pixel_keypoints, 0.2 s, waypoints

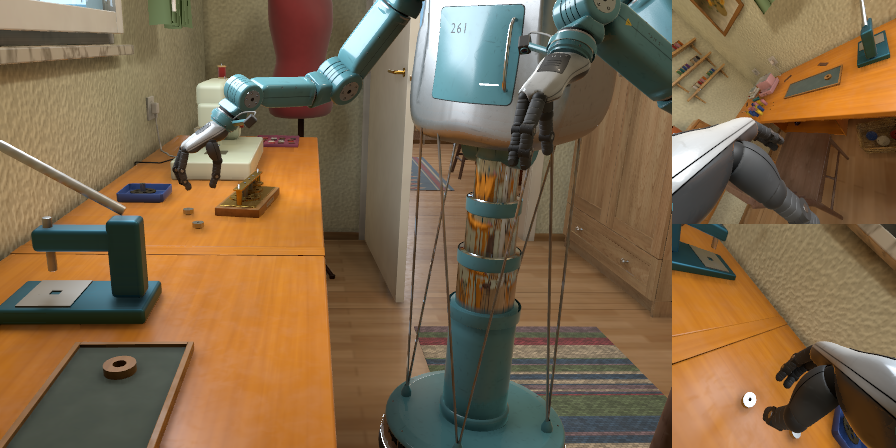R -304 -92 1353, -2 96 29, -96 7 -28, 38, tips 15 20 124, 24 74 126, 6 74 125. L 276 -100 843, -2 96 29, 60 -22 77, 96, tips 15 12 123, 21 -106 124, 4 -106 125. Base. Camera 413, 2 -96 -29

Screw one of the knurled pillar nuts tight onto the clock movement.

R360399503373477503350479503t500500500i500499500m500499500 L705260501709385500679399501 B500500500
